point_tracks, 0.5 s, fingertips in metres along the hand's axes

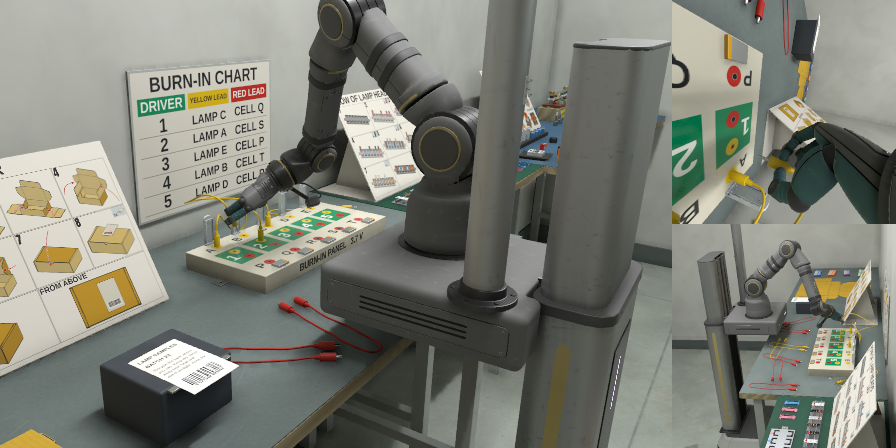R -208 -9 1252, -75 50 44, -36 26 -90, 1, tips 14 29 90, 18 47 91, 6 38 53. Base. Camera 499, 2 -95 -32
0: (271.1, 185.7, 1.199)
1: (230.0, 217.0, 1.261)
2: (224.5, 219.7, 1.242)
3 thumb: (0.014, 0.029, 0.090)
4 index: (0.018, 0.047, 0.091)
5 middle: (0.006, 0.038, 0.053)
base: (0.000, 0.000, 0.000)

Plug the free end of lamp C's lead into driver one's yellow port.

0: (273.9, 201.1, 1.211)
1: (230.2, 229.2, 1.269)
2: (225.4, 232.0, 1.251)
3 thumb: (0.016, 0.040, 0.084)
4 index: (0.017, 0.035, 0.083)
5 middle: (0.006, 0.037, 0.053)
